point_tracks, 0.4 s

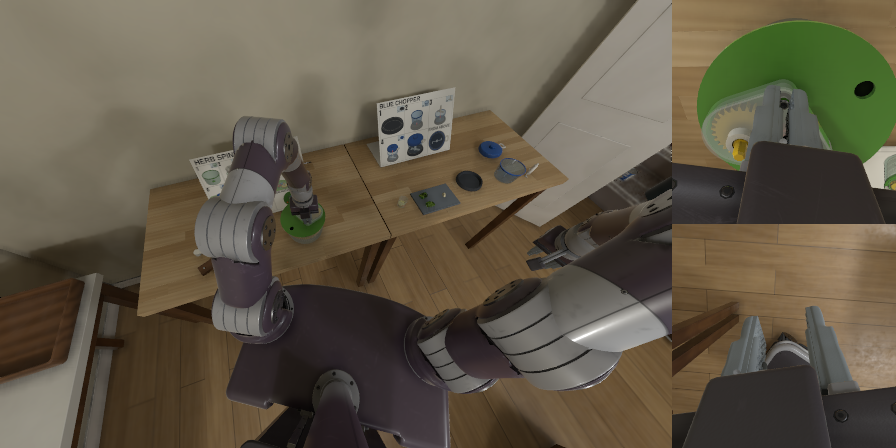R 545 88 593, 29 32 90, 54 72 -43, 34. L -111 -17 867, 0 51 86, -99 10 -7, 8. Base. Camera 871, 0 -51 -86
0: (571.0, 245.7, 0.485)
1: (531.6, 248.4, 0.604)
2: (550.8, 264.3, 0.581)
10: (302.6, 200.1, 0.764)
11: (302.7, 219.0, 0.866)
12: (310.0, 218.3, 0.868)
base: (0.000, 0.000, 0.000)

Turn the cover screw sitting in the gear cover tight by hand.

0: (571.1, 245.8, 0.484)
1: (531.7, 248.5, 0.604)
2: (550.9, 264.4, 0.581)
10: (302.5, 200.0, 0.763)
11: (300.7, 219.1, 0.865)
12: (311.8, 218.0, 0.868)
